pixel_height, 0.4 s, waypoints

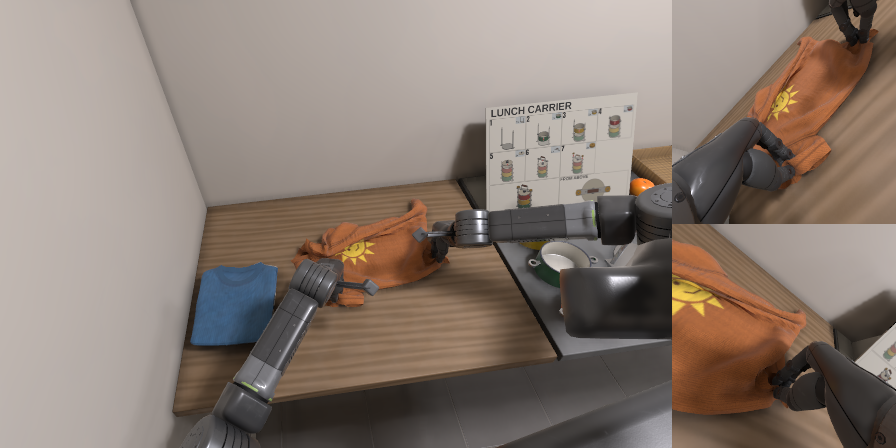R 229 747 649, 0 100 0, -6 0 100, 0, tips 15 38 125, 24 51 126, 7 52 126, -10 43 56, -22 42 51. L -34 747 540, 1 100 6, -14 6 -99, 0, tips 14 -35 125, 25 -48 125, 7 -49 126, -10 -43 56, -22 -41 51. Base. Camera 764, -3 69 72, 100 4 0

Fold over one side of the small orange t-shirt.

R439249037504498500500t506547472i493477488m497478486r500500500l500500501 L334284042499500500500t503476491i496509496m498511494r500500500l500500500 B500500500
